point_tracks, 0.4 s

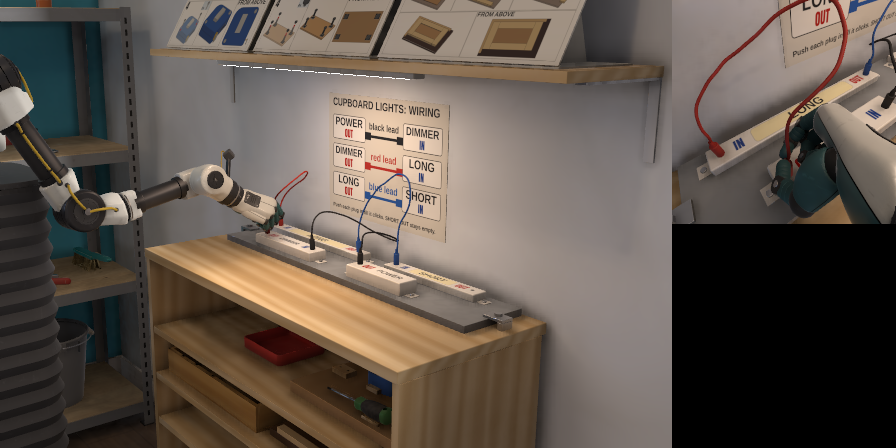R -173 -2 2139, 15 57 81, 98 5 -21, 0, tips 17 36 106, 19 53 108, 7 45 66, -10 42 59, -22 41 53. Base. Camera 568, 0 -97 -24
0: (257.6, 194.5, 2.041)
1: (264.2, 221.9, 2.141)
2: (271.7, 222.3, 2.137)
3: (0.017, 0.036, 0.106)
4: (0.019, 0.053, 0.108)
5: (0.007, 0.045, 0.066)
6: (-0.010, 0.042, 0.059)
7: (-0.022, 0.041, 0.053)
base: (0.000, 0.000, 0.000)

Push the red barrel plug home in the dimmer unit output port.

0: (257.7, 193.8, 2.041)
1: (264.3, 221.2, 2.140)
2: (271.9, 221.6, 2.136)
3: (0.018, 0.039, 0.105)
4: (0.019, 0.050, 0.107)
5: (0.007, 0.044, 0.067)
6: (-0.010, 0.042, 0.060)
7: (-0.021, 0.040, 0.054)
